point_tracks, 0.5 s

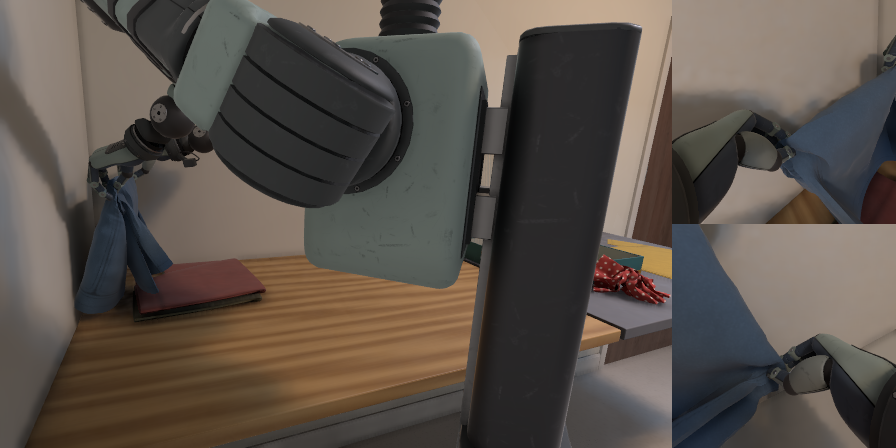R -498 -109 926, -57 81 11, -76 -47 -45, 0, tips 20 36 103, 18 49 107, 7 44 105, -10 39 103. L -415 -65 727, -30 76 57, 94 14 30, 0, tips 11 -38 102, 19 -47 106, 2 -48 106, -10 -40 102. Base. Camera 1156, 5 -98 -22
0: (151.7, 134.8, 0.912)
1: (129.8, 179.3, 0.930)
2: (121.4, 174.9, 0.921)
3: (0.020, 0.036, 0.103)
4: (0.018, 0.049, 0.107)
5: (0.007, 0.044, 0.105)
6: (-0.010, 0.039, 0.103)
10: (110.6, 130.5, 0.658)
11: (118.8, 189.1, 0.730)
12: (106.9, 187.3, 0.724)
13: (0.011, -0.038, 0.102)
14: (0.019, -0.047, 0.106)
15: (0.002, -0.048, 0.106)
16: (-0.010, -0.040, 0.102)
base: (0.000, 0.000, 0.000)

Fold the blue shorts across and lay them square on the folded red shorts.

0: (157.5, 151.9, 0.926)
1: (134.8, 194.9, 0.943)
2: (126.6, 190.6, 0.934)
3: (0.018, 0.067, 0.084)
4: (0.016, 0.023, 0.093)
5: (0.004, 0.034, 0.100)
10: (119.2, 153.2, 0.671)
11: (128.8, 208.3, 0.745)
12: (117.2, 207.1, 0.739)
13: (0.018, -0.067, 0.084)
14: (0.016, -0.024, 0.095)
15: (0.004, -0.035, 0.099)
